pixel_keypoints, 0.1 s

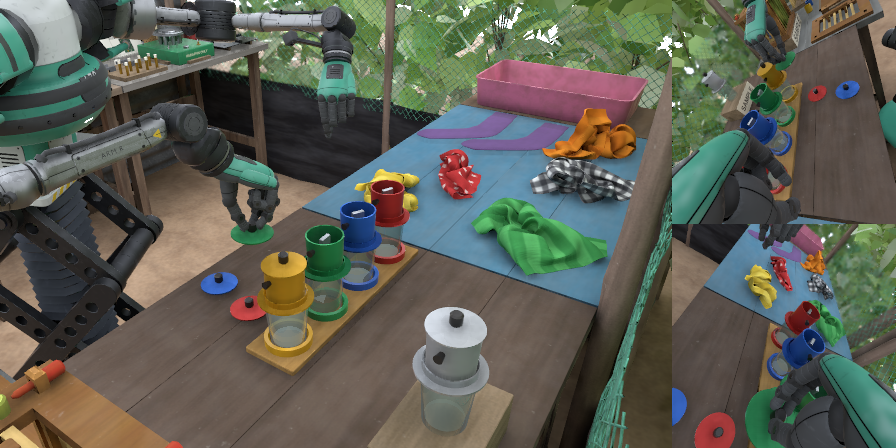R -138 -4 911, -1 86 51, 79 -31 53, 7, tips 16 35 124, 24 57 125, 7 58 125, -10 42 56, -22 42 51. L -15 -198 1187, 1 86 50, 7 -50 86, 5, tips 15 -32 124, 15 -61 125, 6 -44 74, -10 -40 66, -21 -39 60. Base. Camera 649, -1 -86 -51

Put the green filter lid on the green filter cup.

R441375494439480499451478490t501511496i499496498m500493497r499500500l500500500 L491274500493355503492363498t500500500i500499500m500500500r500500500l500500500 B500500500
